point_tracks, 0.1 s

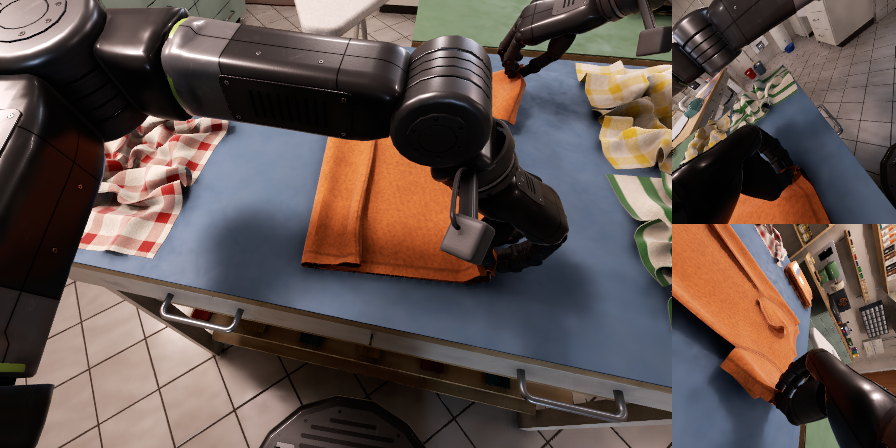R 312 -261 543, 12 24 96, -95 -26 18, 0, tips 16 41 122, 21 56 124, 4 56 124, -12 53 122, -28 55 109. L 188 42 379, 4 56 83, -99 -10 12, 1, tips 16 -41 122, 21 -56 125, 4 -57 125, -13 -53 121, -28 -55 109. Base. Head 9 46. Camera 1239, -3 -56 -83
0: (558.3, 6.4, 0.428)
1: (525.2, 70.3, 0.542)
2: (512.9, 68.2, 0.545)
3: (0.016, 0.041, 0.122)
4: (0.021, 0.056, 0.124)
5: (0.004, 0.056, 0.124)
6: (-0.012, 0.053, 0.122)
7: (-0.028, 0.055, 0.109)
10: (544.1, 194.8, 0.280)
11: (484.6, 257.7, 0.380)
12: (502.8, 259.7, 0.378)
13: (0.016, -0.041, 0.122)
14: (0.021, -0.056, 0.125)
15: (0.004, -0.057, 0.125)
16: (-0.013, -0.053, 0.121)
17: (-0.028, -0.055, 0.109)
base: (0.000, 0.000, 0.000)
head: (0.151, 0.798)

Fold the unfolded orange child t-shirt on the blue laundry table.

0: (554.5, -7.7, 0.414)
1: (522.9, 59.7, 0.528)
2: (509.8, 57.7, 0.532)
3: (0.016, 0.045, 0.121)
4: (0.021, 0.053, 0.123)
5: (0.005, 0.056, 0.124)
10: (538.9, 190.5, 0.276)
11: (482.8, 255.2, 0.377)
12: (500.8, 256.9, 0.374)
13: (0.016, -0.047, 0.120)
14: (0.021, -0.053, 0.123)
15: (0.004, -0.056, 0.124)
16: (-0.013, -0.053, 0.122)
head: (0.148, 0.798)
